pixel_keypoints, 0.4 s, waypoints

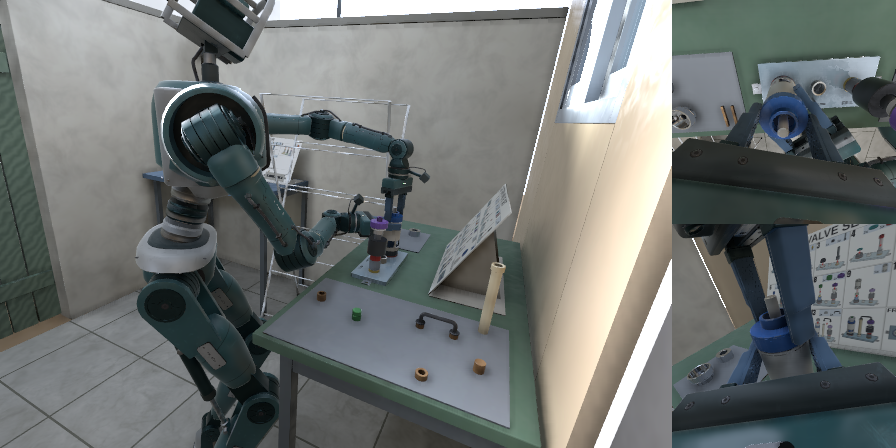R 189 -1 1123, 98 3 19, 17 32 -93, 56. L 188 -30 1112, -6 95 30, -67 19 -72, 58. Base. Camera 458, 7 -95 -31

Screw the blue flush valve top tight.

R521498500553496497559506505 L561430501546484528567486474 B500500500
